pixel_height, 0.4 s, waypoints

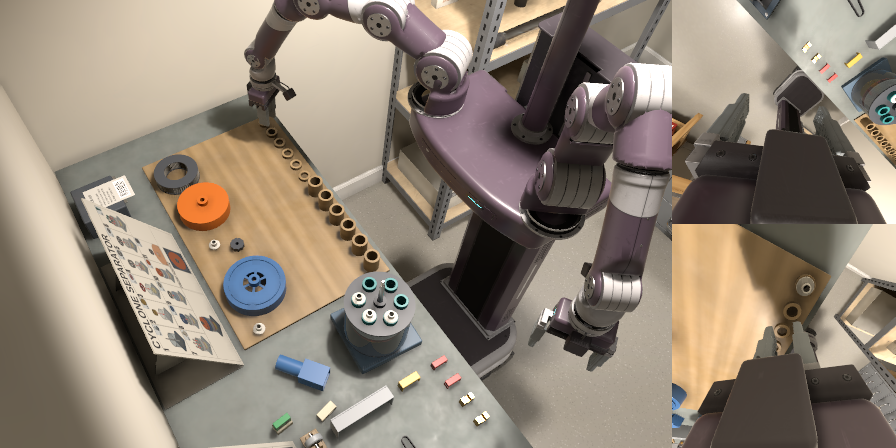R -178 1219 1203, 0 100 -1, 41 1 91, 27. L 415 992 416, 0 100 -1, -90 0 44, 94. Base. Camera 1313, 1 82 57, 100 -1 0

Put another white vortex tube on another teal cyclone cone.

R260104083501510500500 L562348321 B500500500
